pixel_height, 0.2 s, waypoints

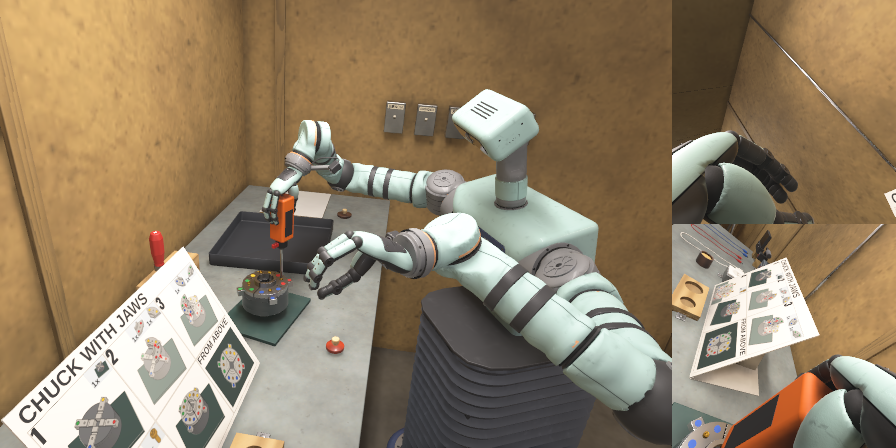R -102 414 927, -4 100 -8, -69 -8 -72, 35, tips 7 9 104, 17 55 106, 5 58 106. L -3 293 465, -75 58 -33, 45 81 38, 20, tips 13 -23 105, 17 -56 105, 3 -55 105. Base. Camera 678, 2 41 91, 100 -6 0

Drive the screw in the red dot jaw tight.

R280217264500500500485t513542487i500472486m499478489 L318283385500500500501t500500500 B500500500
